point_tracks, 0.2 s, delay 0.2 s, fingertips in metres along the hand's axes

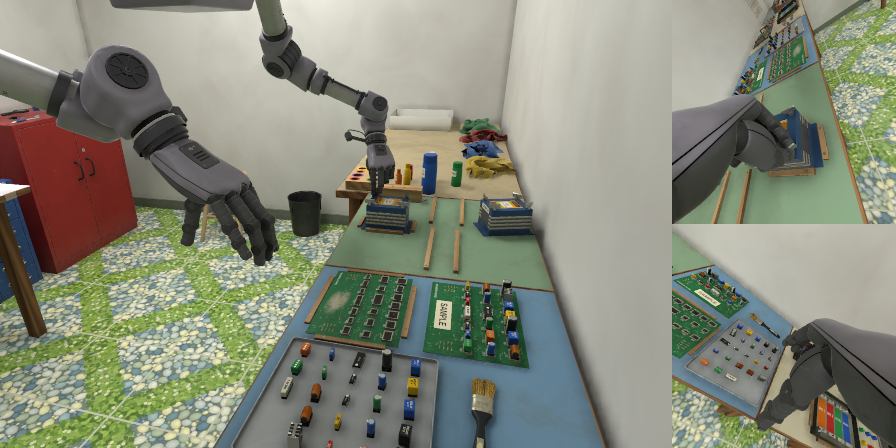R -141 24 573, 2 92 39, 96 9 -25, 96, tips 15 -12 123, 26 105 124, 5 106 125, -16 106 122, -40 102 103. L 118 -102 1336, 3 92 40, -12 -39 91, 0, tips 15 -39 124, 21 -54 125, 5 -52 124, -12 -41 60, -27 -39 54. Base. Camera 1316, -2 -92 -40
0: (214.9, 150.6, 0.526)
1: (187.2, 237.0, 0.588)
2: (267.6, 246.1, 0.559)
3 thumb: (0.015, -0.012, 0.123)
4 index: (0.026, 0.105, 0.124)
5 middle: (0.005, 0.106, 0.125)
6 ring: (-0.016, 0.106, 0.122)
7 little: (-0.040, 0.102, 0.103)
10: (374.2, 150.4, 1.288)
11: (373.1, 188.2, 1.345)
12: (374.5, 190.4, 1.327)
13 thumb: (0.015, -0.039, 0.124)
14 index: (0.021, -0.054, 0.125)
15 middle: (0.005, -0.052, 0.124)
16 ring: (-0.012, -0.041, 0.060)
17 little: (-0.027, -0.039, 0.054)
base: (0.000, 0.000, 0.000)

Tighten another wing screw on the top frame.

0: (214.9, 150.6, 0.526)
1: (187.2, 236.9, 0.588)
2: (267.6, 246.1, 0.558)
10: (374.0, 150.3, 1.289)
11: (375.2, 188.4, 1.343)
12: (371.3, 190.1, 1.330)
13 thumb: (0.017, -0.063, 0.115)
14 index: (0.020, -0.038, 0.119)
15 middle: (0.005, -0.044, 0.120)
16 ring: (-0.012, -0.042, 0.059)
